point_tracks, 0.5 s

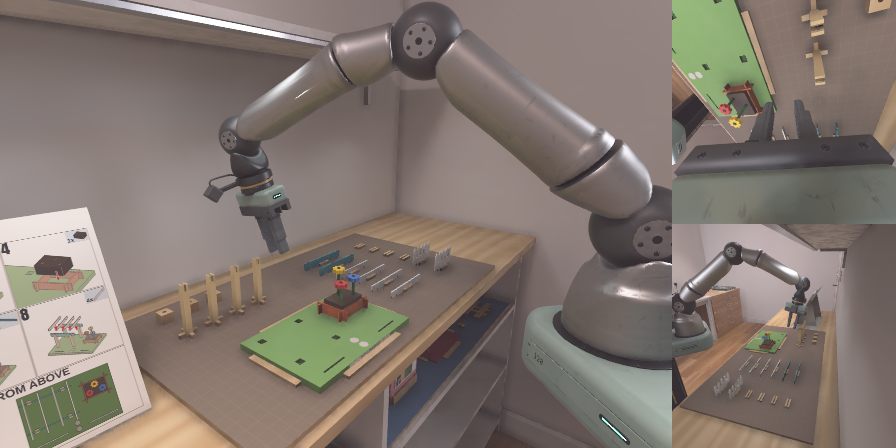R -117 44 806, 27 92 29, -67 -4 74, 26. Base. Camera 1202, 0 -96 -27
0: (257.3, 188.5, 0.771)
1: (283.3, 246.1, 0.789)
2: (270.4, 244.2, 0.823)
base: (0.000, 0.000, 0.000)

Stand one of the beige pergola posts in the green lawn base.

0: (250.2, 186.8, 0.786)
1: (262.7, 246.9, 0.808)
2: (245.7, 243.2, 0.831)
